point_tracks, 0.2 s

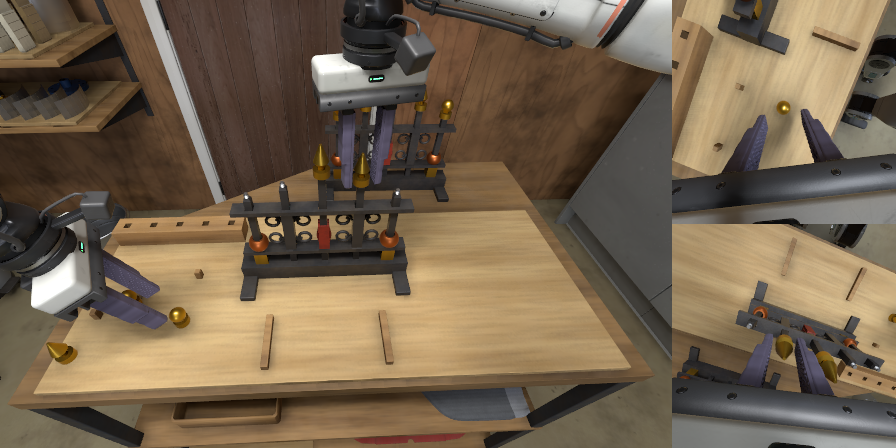R 38 -74 470, 0 69 72, -97 17 -17, 35. L -290 126 488, 23 56 79, 53 61 -59, 52. Base. Head -3 46. Camera 531, 0 -70 -72
0: (366.6, 96.3, 0.383)
1: (377.5, 171.9, 0.474)
2: (343.0, 177.0, 0.465)
10: (84.4, 269.4, 0.393)
11: (155.0, 321.6, 0.467)
12: (146.9, 286.5, 0.510)
base: (0.000, 0.000, 0.000)
head: (-0.053, 0.801)

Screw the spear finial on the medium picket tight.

0: (367.2, 96.1, 0.382)
1: (370.3, 169.9, 0.477)
2: (350.4, 178.8, 0.462)
10: (84.5, 269.2, 0.393)
11: (155.1, 321.5, 0.467)
12: (147.0, 286.4, 0.510)
head: (-0.050, 0.801)
